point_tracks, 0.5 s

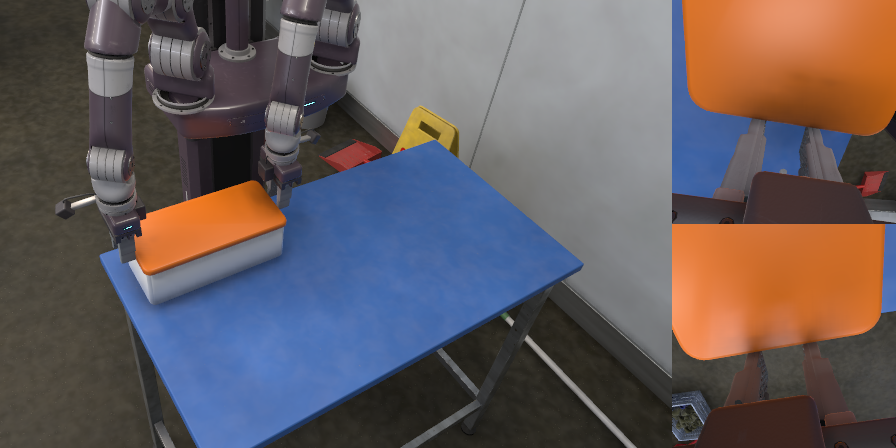R -413 48 1184, -16 68 72, 54 66 -51, 32. L -127 -60 1346, -12 66 74, -54 -67 51, 31. Base. Camera 1016, 11 -72 -69
0: (116.4, 204.3, 1.098)
1: (117.9, 238.6, 1.198)
2: (127.6, 256.8, 1.171)
10: (280.4, 155.6, 1.256)
11: (271.7, 188.4, 1.358)
12: (283.1, 203.3, 1.333)
base: (0.000, 0.000, 0.000)

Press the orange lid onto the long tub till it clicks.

0: (116.7, 201.9, 1.111)
1: (120.2, 236.9, 1.211)
2: (129.6, 254.4, 1.183)
10: (276.1, 153.9, 1.260)
11: (267.9, 189.0, 1.359)
12: (279.0, 203.2, 1.331)
